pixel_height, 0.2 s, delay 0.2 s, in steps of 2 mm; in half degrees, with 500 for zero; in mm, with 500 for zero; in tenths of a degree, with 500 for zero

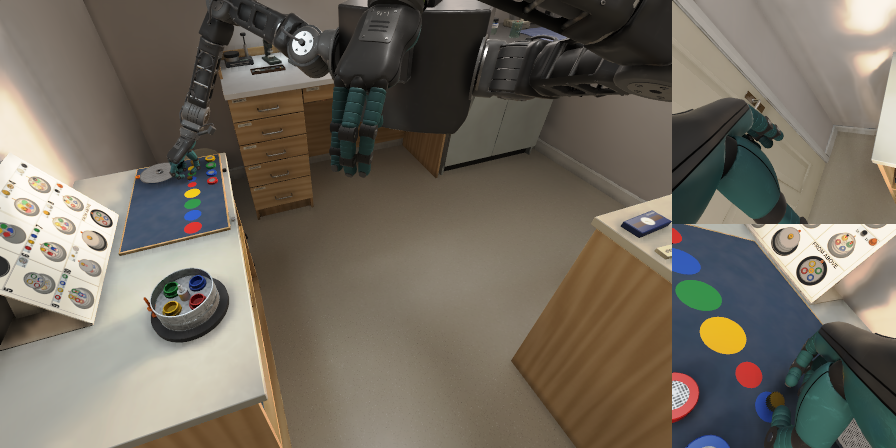R -555 656 1014, -2 100 -1, -67 -2 -75, 12, tips 17 28 106, 18 67 108, 6 43 75, -10 40 66. L 23 199 378, 0 100 0, 42 0 91, 96, tips 15 12 123, 21 -106 124, 4 -106 125, -13 -107 122. Base. Camera 1537, -3 67 75, 100 4 0

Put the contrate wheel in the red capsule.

R189178435500500500501t500500500i500500500m500500500r500500500 L360138669 B500500500
